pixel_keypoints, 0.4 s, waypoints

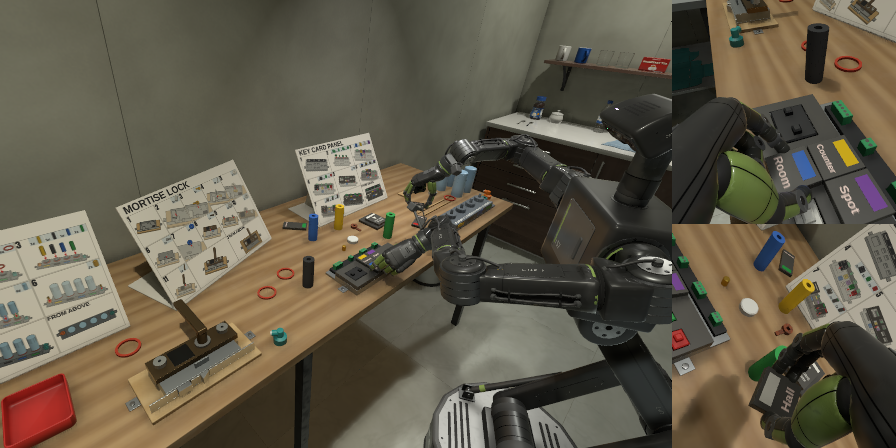R 285 -68 1243, -6 87 49, -97 -18 19, 36, tips 15 23 124, 24 73 125, 6 74 125, -10 43 56, -22 42 51. L 129 128 1111, -48 50 72, 71 -26 66, 21, tips 20 -22 124, 16 -72 125, 6 -45 62, -10 -43 56, -22 -42 51. Base. Camera 703, 7 -86 -50

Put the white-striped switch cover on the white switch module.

R587420501586470502575468499t502519495i498490498m500490497r500500500l500500500 L563534502543559497537563506t497481495i502522494m500500500r500500500l500500500 B500500500
